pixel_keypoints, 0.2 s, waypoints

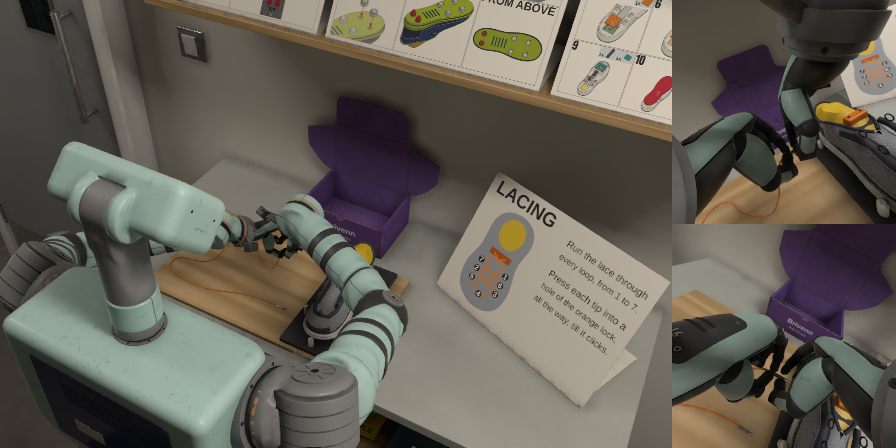R -93 65 1482, -38 69 61, 53 -38 76, 2, tips 15 29 90, 15 50 91, 6 37 57. L -103 59 1489, 49 69 53, -50 72 -47, 0, tips 15 -32 91, 16 -44 92, 5 -37 55. Base. Camera 1150, 0 -76 -65

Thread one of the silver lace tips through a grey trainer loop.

R476486500453547498461539502t500500500i500500500m500500504 L423481500t501488493i502510493m500500498 B500500500
